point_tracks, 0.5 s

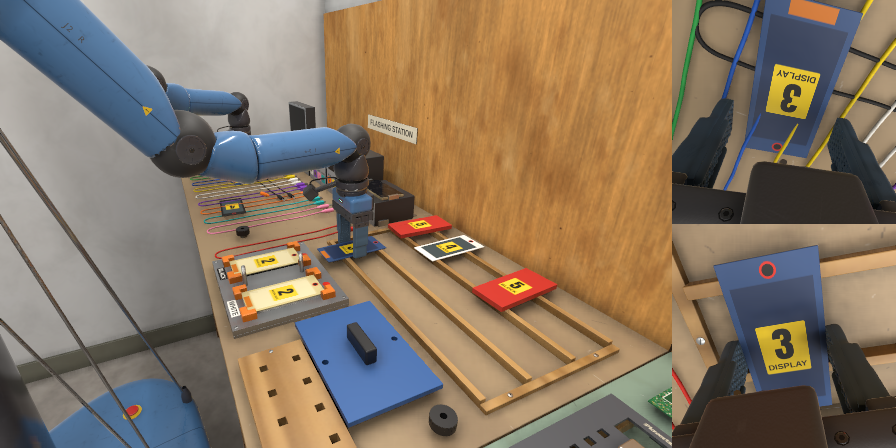R 35 44 844, 2 91 42, 42 37 -83, 65. L -319 -189 1342, 2 91 41, 61 32 -73, 78. Base. Camera 405, -2 -91 -42
0: (350.6, 191.9, 0.793)
1: (342.4, 235.4, 0.879)
2: (359.9, 251.5, 0.809)
10: (240.0, 134.8, 1.293)
11: (250.5, 172.2, 1.307)
12: (238.3, 166.2, 1.378)
base: (0.000, 0.000, 0.000)

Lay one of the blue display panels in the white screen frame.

0: (339.7, 173.8, 0.746)
1: (332.6, 222.0, 0.830)
2: (349.2, 237.0, 0.763)
10: (240.0, 134.7, 1.293)
11: (250.5, 172.2, 1.307)
12: (238.3, 166.2, 1.378)
